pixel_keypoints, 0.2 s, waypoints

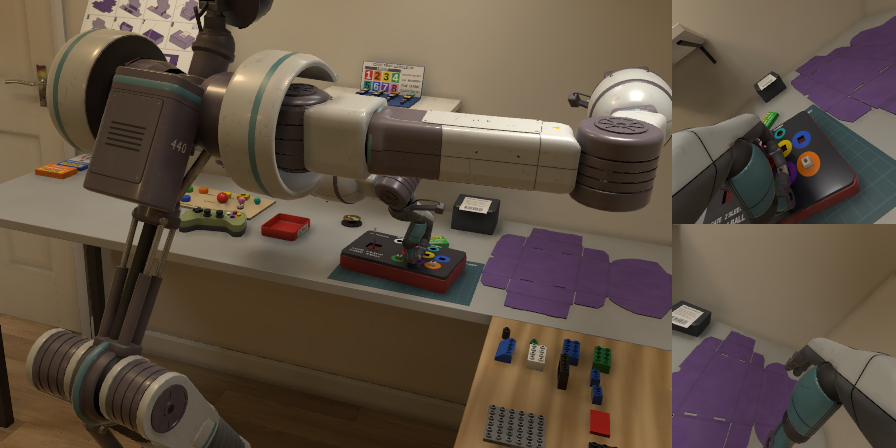R 607 -91 1545, -5 93 36, 61 -26 75, 119, tips 21 -14 152, 30 130 154, 6 130 155. L 189 85 1687, -5 93 37, -42 32 -85, 1, tips 25 -42 133, 28 -71 135, 9 -55 79. Base. Camera 729, 5 -93 -36

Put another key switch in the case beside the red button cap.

R784357500t500500500 L582484501576555502578551499t501492497i501508496m500500500 B500500500
